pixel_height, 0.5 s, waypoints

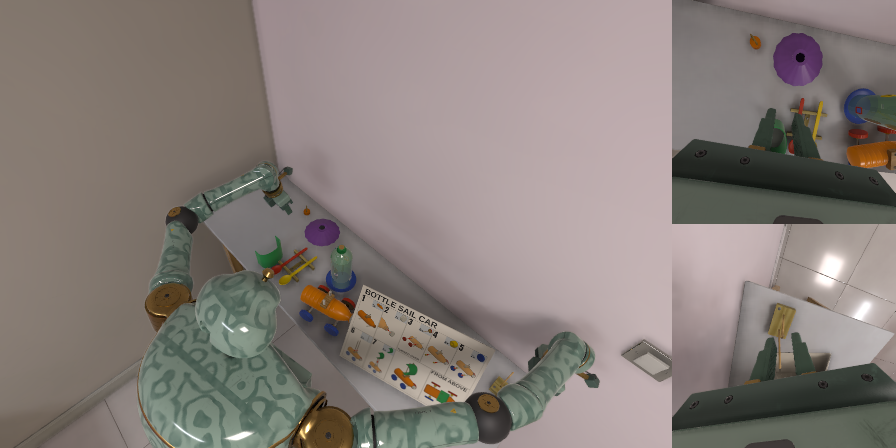R 543 1061 327, -1 100 -1, -27 -1 -96, 22. L -186 1008 927, 22 96 18, 63 0 -77, 24. Base. Camera 1230, 0 76 65, 100 0 0

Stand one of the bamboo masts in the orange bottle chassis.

R520389081500500500500 L285208223500500500500 B500500500
